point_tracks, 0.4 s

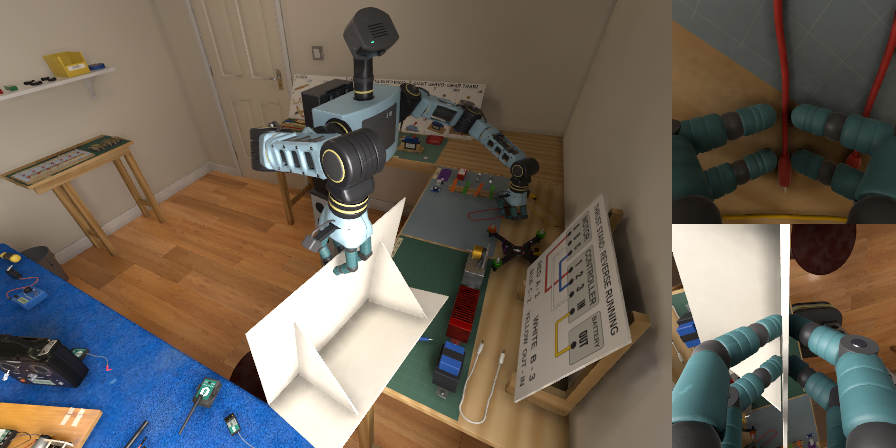R 10 68 574, -5 71 70, -76 -49 43, 0, tips 19 -5 130, 19 6 130, -19 6 130, -19 -6 130. L 687 -25 1250, 8 78 62, -12 -61 78, 9, tips 19 12 108, 19 -13 108, -19 -13 108, -19 13 108. Base. Camera 800, -8 -78 -62
0: (345.8, 212.3, 0.489)
1: (344.8, 263.4, 0.569)
2: (336.4, 257.5, 0.578)
3: (0.019, -0.005, 0.130)
4: (0.019, 0.006, 0.130)
5: (-0.019, 0.006, 0.130)
6: (-0.019, -0.006, 0.130)
10: (515.9, 191.4, 1.175)
11: (505.6, 214.7, 1.261)
12: (509.6, 219.0, 1.239)
13: (0.019, 0.012, 0.108)
14: (0.019, -0.013, 0.108)
15: (-0.019, -0.013, 0.108)
16: (-0.019, 0.013, 0.108)
base: (0.000, 0.000, 0.000)

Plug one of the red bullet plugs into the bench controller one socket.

0: (346.3, 211.5, 0.489)
1: (345.2, 262.8, 0.569)
2: (336.8, 256.9, 0.577)
3: (0.019, 0.022, 0.112)
4: (0.019, -0.036, 0.088)
5: (-0.019, -0.036, 0.090)
6: (-0.019, 0.035, 0.093)
10: (515.1, 192.4, 1.178)
11: (505.4, 216.2, 1.260)
12: (508.2, 219.2, 1.245)
13: (0.019, 0.006, 0.109)
14: (0.019, -0.006, 0.109)
15: (-0.019, -0.007, 0.109)
16: (-0.019, 0.007, 0.109)
